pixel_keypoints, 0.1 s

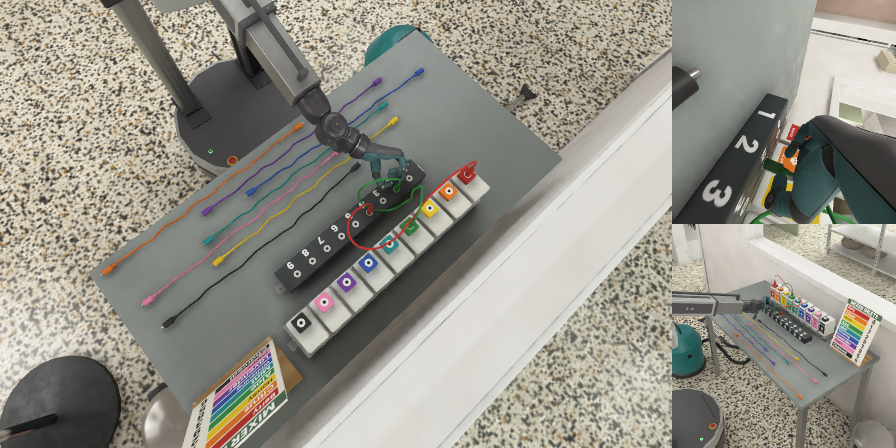R 163 -104 951, 40 89 24, 89 -44 15, 9, tips 18 28 104, 18 67 106, 6 36 86, -8 31 78, -18 32 69. Base. Camera 948, 2 -27 -96

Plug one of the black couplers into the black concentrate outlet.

R537351471551419472558414471t500501499i500500500m500500501r500500500l500500501 B500500500
